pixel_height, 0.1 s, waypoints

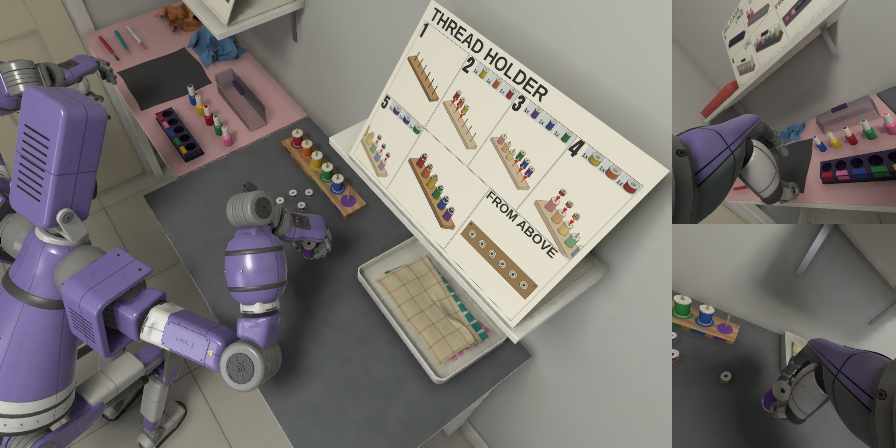R -57 963 596, 3 100 1, 98 -3 21, 21, tips 16 25 125, 21 64 126, 4 59 125, -13 56 121. L -597 879 1022, 16 94 30, -44 34 -83, 40, tips 15 -19 124, 21 -74 126, 4 -74 125, -13 -74 122. Base. Camera 1081, 0 83 56, 100 0 0

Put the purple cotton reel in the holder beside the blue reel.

R319219122500504499485t501511497i499492497m500498499r500500500 L104088201500500500499t500500500i500501500m500501500r500500500 B500500500
